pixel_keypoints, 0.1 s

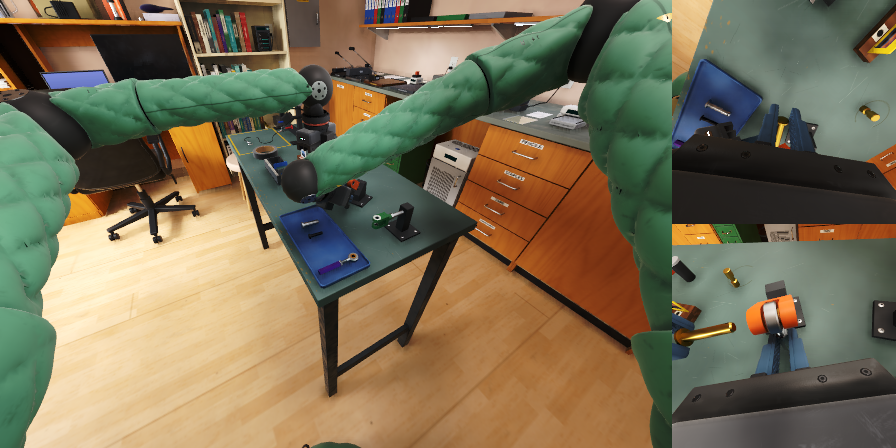R 28 -78 649, 46 4 89, 81 37 -44, 14. L -50 -158 661, 0 76 65, 58 -53 62, 17. Camera 404, 0 -77 -64

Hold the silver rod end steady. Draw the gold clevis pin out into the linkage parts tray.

R484448479503457478509461487 L480354500484415492480420507
